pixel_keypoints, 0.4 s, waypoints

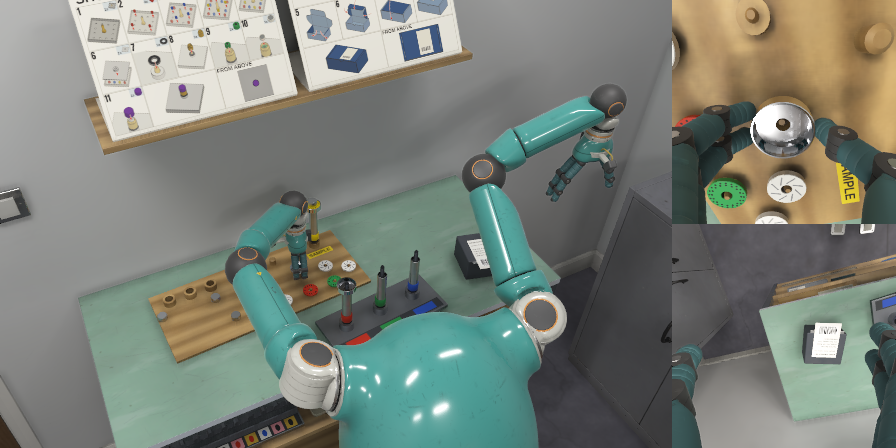R 576 -86 1541, 1 74 67, -96 18 -19, 126, tips 0 -75 146, 12 74 147, -12 74 147. L -108 123 1864, 1 74 67, -21 -65 73, 45, tips 0 31 146, 12 -29 147, -12 -31 147. Base. Camera 1376, -1 -74 -67

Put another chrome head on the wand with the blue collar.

R755382501770436501715452500 L459514497460552494462569501t500486497i500510498m500511498 B500500500
